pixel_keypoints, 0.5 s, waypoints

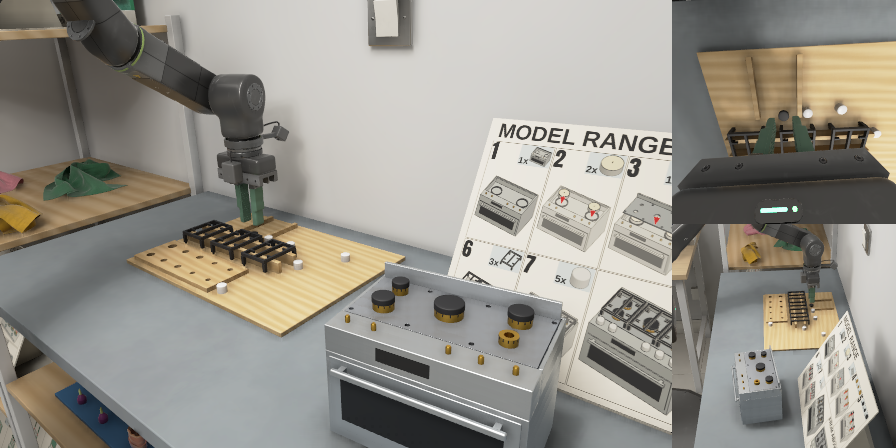R -160 -14 998, 4 93 36, 78 19 -59, 23. Base. Camera 393, -4 -93 -36

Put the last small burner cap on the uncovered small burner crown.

R410417510 B500500500
